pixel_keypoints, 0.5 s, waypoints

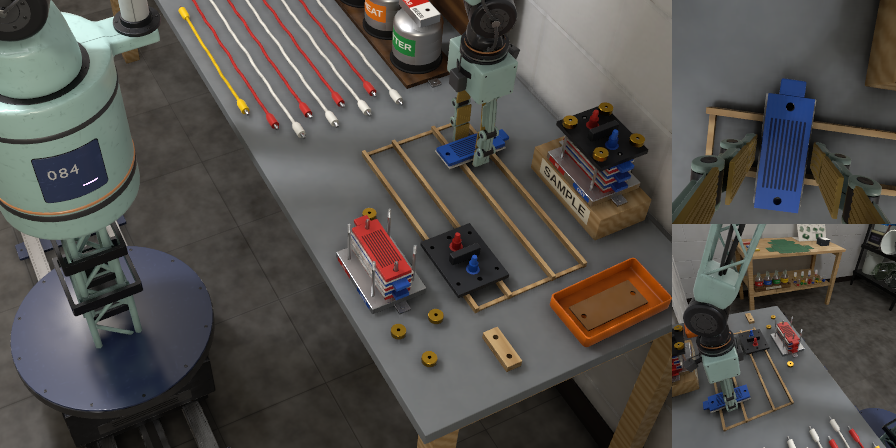R 277 -167 1991, 1 66 75, 44 67 -59, 68. Base. Camera 1428, -1 -66 -75

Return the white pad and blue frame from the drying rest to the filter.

R639312500624361498643395502 B500500500
